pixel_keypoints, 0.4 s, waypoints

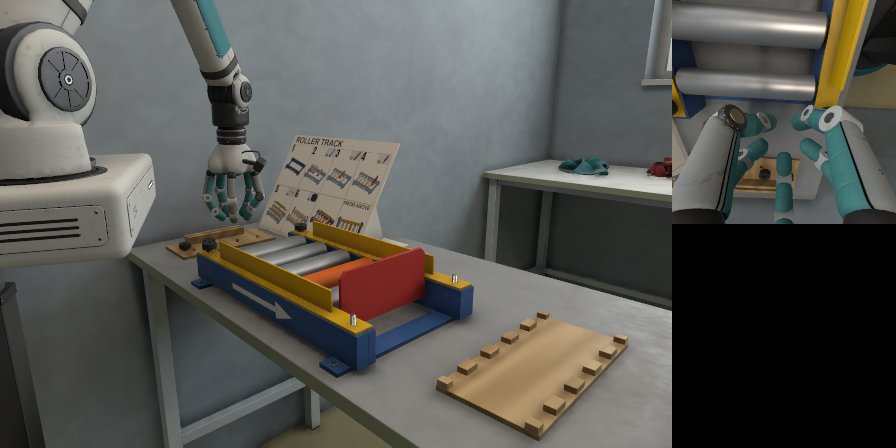R -217 -23 1041, -2 96 29, -98 -7 16, 37, tips 0 -26 146, 25 -8 146, 16 21 146, -16 22 147, -25 -8 146. Base. Camera 378, -2 -97 -26

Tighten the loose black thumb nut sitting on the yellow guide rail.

R376409478393490499366498451t500500500i500500500m500500500r500500500l500500500 B500500500
